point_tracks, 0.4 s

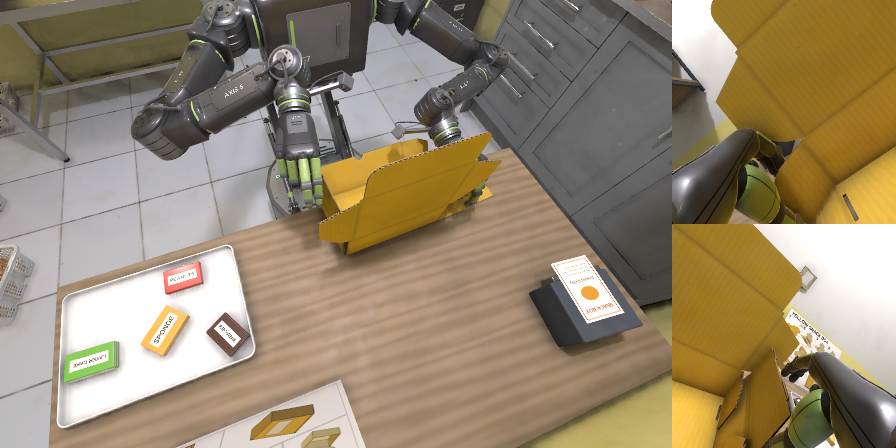R -46 -68 584, 6 83 55, 13 54 -83, 82, tips 15 -1 124, 24 96 126, 6 95 125, -10 40 67, -22 39 60. L 279 -51 678, 22 87 44, -30 -37 88, 39, tips 14 9 124, 19 -35 106, 4 -55 125, -10 -40 66, -21 -39 60. Base. Camera 1447, 1 -46 -89
0: (303.8, 124.5, 0.518)
1: (309.6, 176.6, 0.626)
2: (312.8, 200.2, 0.542)
3: (0.015, -0.001, 0.124)
4: (0.024, 0.096, 0.126)
5: (0.006, 0.095, 0.125)
6: (-0.010, 0.040, 0.067)
7: (-0.022, 0.039, 0.060)
10: (457.6, 147.6, 0.625)
11: (451.5, 196.5, 0.704)
12: (469.0, 204.5, 0.652)
13: (0.014, 0.009, 0.124)
14: (0.019, -0.035, 0.106)
15: (0.004, -0.055, 0.125)
16: (-0.010, -0.040, 0.066)
17: (-0.021, -0.039, 0.060)
base: (0.000, 0.000, 0.000)

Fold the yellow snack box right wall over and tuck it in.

0: (293.8, 140.9, 0.544)
1: (304.9, 173.4, 0.668)
2: (314.6, 205.0, 0.603)
3: (0.017, -0.001, 0.125)
4: (0.023, 0.096, 0.125)
5: (0.006, 0.096, 0.125)
6: (-0.010, 0.040, 0.066)
7: (-0.021, 0.040, 0.060)
10: (454.9, 153.8, 0.641)
11: (450.2, 201.3, 0.718)
12: (467.6, 209.1, 0.664)
13: (0.016, 0.012, 0.123)
14: (0.018, -0.032, 0.104)
16: (-0.010, -0.040, 0.067)
